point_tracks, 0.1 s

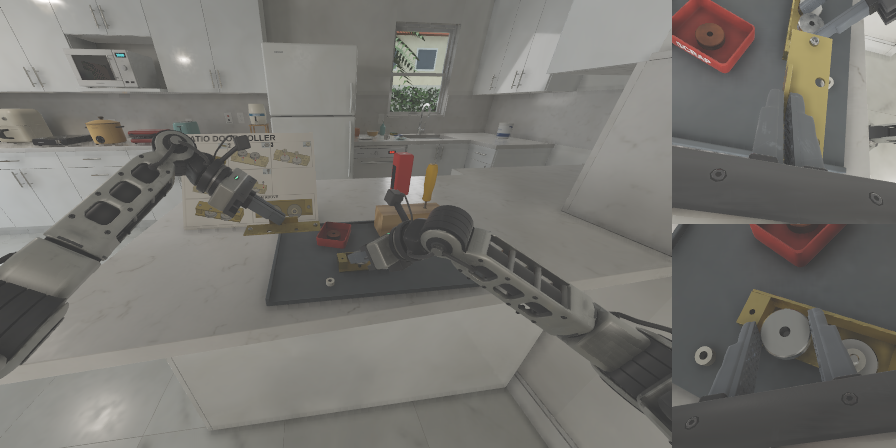R 57 67 500, -49 27 83, 77 -30 56, 39. L -122 -14 472, 76 52 39, 13 47 -87, 4. Base. Camera 349, 0 -88 -47
0: (400.3, 242.5, 0.400)
1: (351.0, 258.2, 0.483)
2: (369.8, 248.1, 0.516)
10: (222.5, 182.6, 0.425)
11: (276.5, 218.7, 0.461)
12: (277.6, 213.7, 0.482)
base: (0.000, 0.000, 0.000)

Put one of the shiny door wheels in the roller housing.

0: (399.9, 245.3, 0.403)
1: (352.6, 259.5, 0.489)
2: (368.1, 251.1, 0.516)
10: (222.3, 182.5, 0.425)
11: (276.4, 218.1, 0.463)
12: (277.4, 213.9, 0.480)
